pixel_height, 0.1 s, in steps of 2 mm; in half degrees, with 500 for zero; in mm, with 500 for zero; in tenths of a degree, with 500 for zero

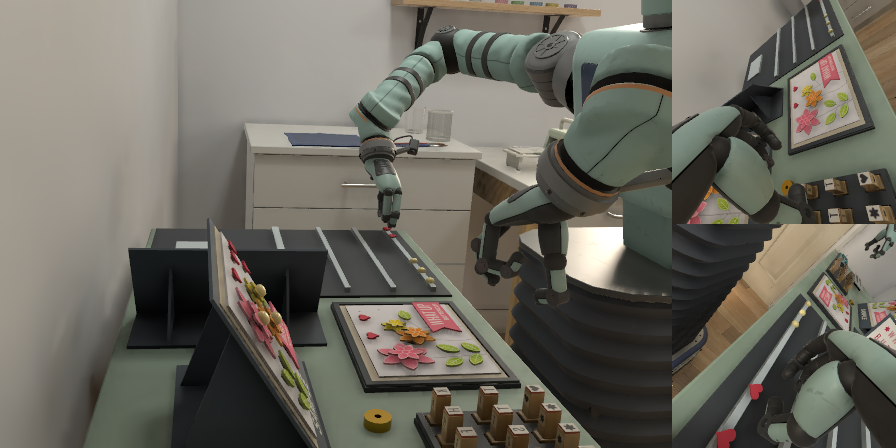R 105 319 1190, 0 100 0, 16 0 -99, 12, tips 14 22 90, 15 57 92, 5 37 63. L 170 217 595, 0 100 0, 61 0 -79, 25, tips 13 -13 91, 13 -65 92, 6 -36 63. Base. Camera 1152, 1 26 97, 100 -5 0

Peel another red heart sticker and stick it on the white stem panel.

R386225416500500500501t500500500i500500500m500500500 L514295468500500500501t500500500i500500500m500500500 B500500500
